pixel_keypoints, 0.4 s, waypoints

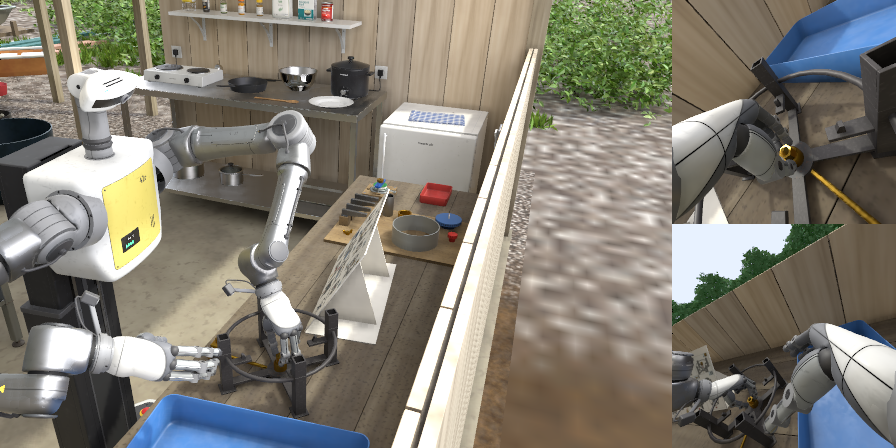R -278 230 1044, 37 10 92, 90 22 -39, 104, tips 9 -10 133, 25 112 135, 7 113 135, -11 113 131. L -133 312 1323, -4 89 45, -66 -36 66, 22, tips 15 -31 134, 25 -69 135, 6 -69 136, -11 -46 61. Base. Camera 933, 3 -89 -45

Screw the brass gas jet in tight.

R307693500326667500378698499t500500500i500500500r500500500 L442632499433695488454694511t499503500i500496500m501496499r500503509 B500500500
